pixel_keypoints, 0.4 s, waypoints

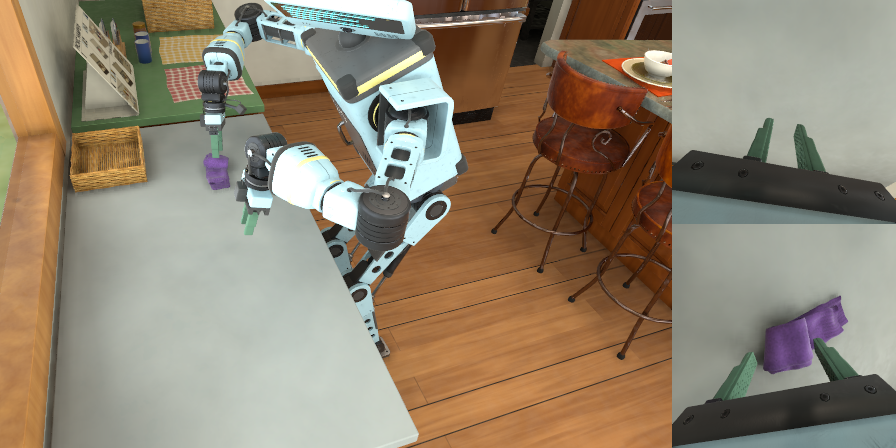R -373 -232 1600, -2 92 38, 9 38 -92, 80. L -210 2 1206, -30 77 56, 30 64 -71, 30. Base. Camera 1741, 5 -75 -65

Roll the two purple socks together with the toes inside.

R380329508383382501380390506 B500500500
